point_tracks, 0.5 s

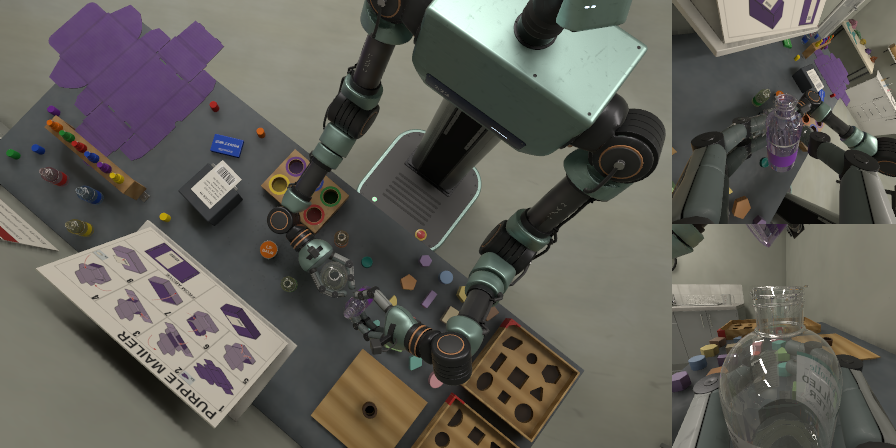R 23 163 1177, 66 74 -11, -75 64 -15, 10, tips 0 -18 143, 12 10 143, -12 9 143. L 49 173 1006, -67 -28 69, -2 -92 -40, 30, tips 0 23 144, 12 -24 146, -12 -24 146. Base. Camera 1303, 0 -17 -99
0: (312.6, 252.5, 1.190)
1: (348.9, 284.8, 1.179)
2: (339.9, 292.8, 1.175)
3: (0.000, -0.018, 0.143)
4: (0.012, 0.010, 0.143)
5: (-0.012, 0.009, 0.143)
10: (401.5, 329.4, 0.923)
11: (358.1, 294.5, 0.996)
12: (358.2, 314.7, 1.016)
13: (0.000, 0.023, 0.144)
14: (0.012, -0.024, 0.146)
15: (-0.012, -0.024, 0.146)
base: (0.000, 0.000, 0.000)

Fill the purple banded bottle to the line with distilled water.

0: (312.7, 253.2, 1.204)
1: (347.1, 286.4, 1.192)
2: (341.1, 291.7, 1.189)
3: (0.000, -0.001, 0.137)
4: (0.012, 0.000, 0.140)
5: (-0.012, 0.004, 0.141)
10: (401.6, 329.4, 0.923)
11: (358.2, 297.6, 0.998)
12: (358.2, 311.9, 1.013)
13: (0.000, -0.006, 0.130)
14: (0.012, 0.000, 0.137)
15: (-0.012, -0.001, 0.138)
